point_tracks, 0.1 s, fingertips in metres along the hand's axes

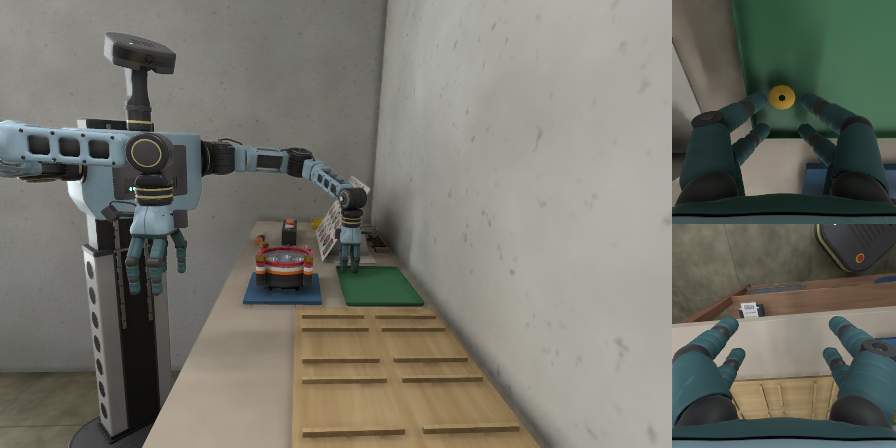R -320 94 673, -4 98 22, -1 -22 98, 87, tips 19 -52 131, 19 52 131, -19 52 131, -19 -52 131. L 40 135 1187, -5 97 23, 10 23 -97, 32, tips 18 24 131, 19 -24 131, -19 -23 131, -19 24 131. Base. Camera 422, 5 -97 -23
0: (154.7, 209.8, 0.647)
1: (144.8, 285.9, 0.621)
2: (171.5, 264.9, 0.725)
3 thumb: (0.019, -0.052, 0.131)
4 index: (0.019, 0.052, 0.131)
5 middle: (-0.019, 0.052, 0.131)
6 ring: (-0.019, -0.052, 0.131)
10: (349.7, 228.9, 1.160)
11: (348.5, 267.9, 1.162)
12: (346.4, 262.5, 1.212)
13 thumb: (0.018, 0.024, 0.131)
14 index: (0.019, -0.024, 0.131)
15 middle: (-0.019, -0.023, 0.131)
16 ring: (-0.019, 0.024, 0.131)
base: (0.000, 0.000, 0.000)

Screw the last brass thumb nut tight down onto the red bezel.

0: (154.7, 209.8, 0.647)
1: (144.8, 286.0, 0.620)
2: (171.6, 264.8, 0.725)
6 ring: (-0.019, -0.052, 0.132)
10: (349.9, 229.8, 1.161)
11: (348.4, 268.2, 1.168)
12: (346.8, 263.8, 1.208)
13 thumb: (0.019, 0.018, 0.130)
14 index: (0.019, -0.015, 0.129)
15 middle: (-0.019, -0.014, 0.129)
16 ring: (-0.019, 0.015, 0.129)
